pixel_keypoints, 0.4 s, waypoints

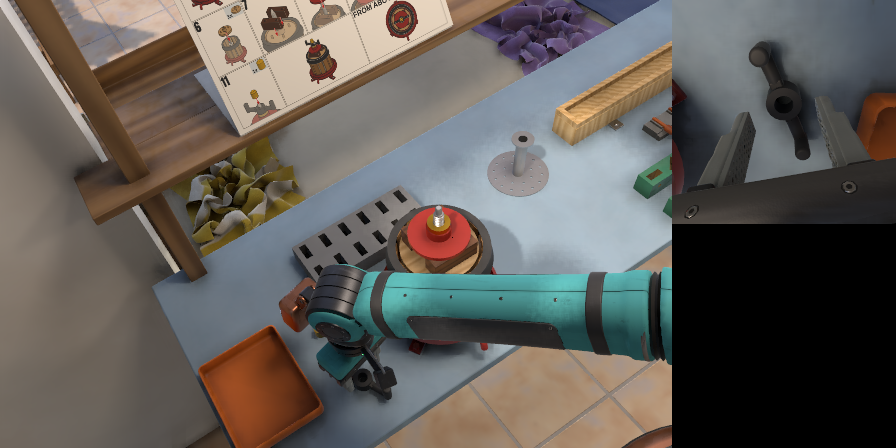R 39 235 995, 13 59 80, -68 64 -35, 51. Camera 989, -13 -59 -80

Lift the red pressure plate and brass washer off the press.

R510575360540615375499667373
